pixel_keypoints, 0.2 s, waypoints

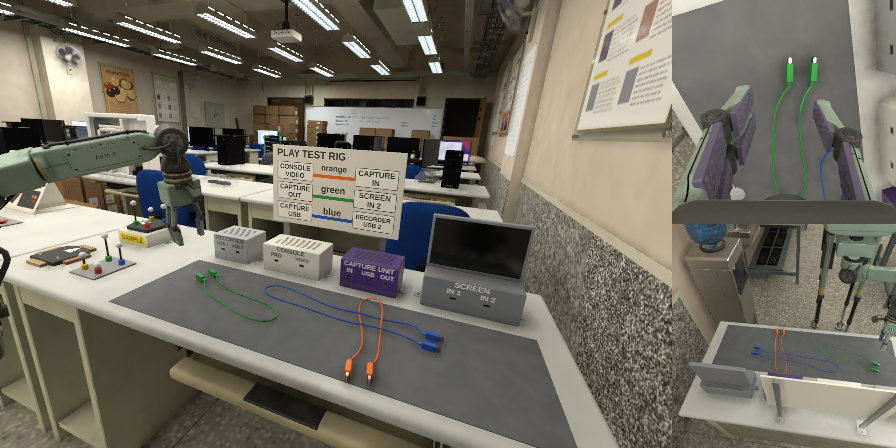R -396 24 826, -4 90 44, 61 -32 72, 53. Base. Camera 435, 5 -96 -28

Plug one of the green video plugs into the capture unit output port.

R357460557357523562368518526
